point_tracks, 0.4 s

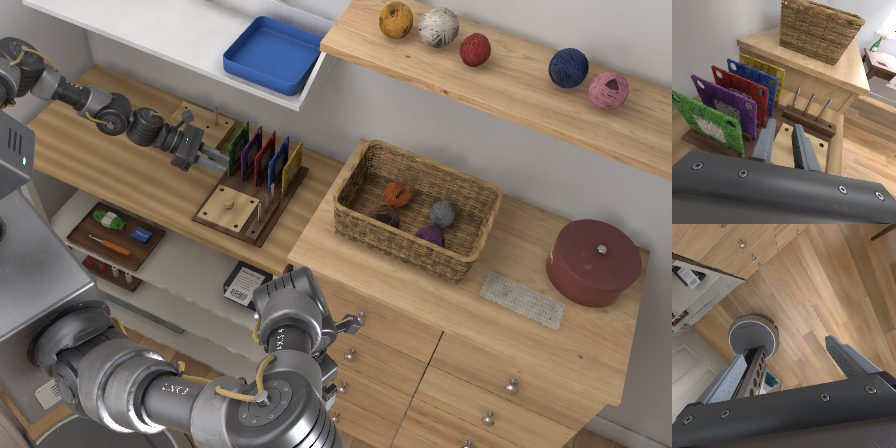R -60 268 1147, -9 60 79, 68 62 -39, 110. L -288 -152 1710, 85 40 35, -12 79 -60, 24. Base. Camera 1415, 9 -60 -79
0: (303.5, 348.7, 1.052)
1: (274.7, 354.3, 1.172)
2: (325.5, 408.4, 1.122)
10: (177.6, 142.2, 1.668)
11: (219.5, 169.5, 1.697)
12: (223.4, 156.9, 1.723)
base: (0.000, 0.000, 0.000)

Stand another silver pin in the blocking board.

0: (303.5, 348.9, 1.052)
1: (274.7, 354.4, 1.172)
2: (325.5, 408.5, 1.121)
10: (197.5, 165.0, 1.643)
11: (236.5, 197.0, 1.662)
12: (242.8, 184.3, 1.688)
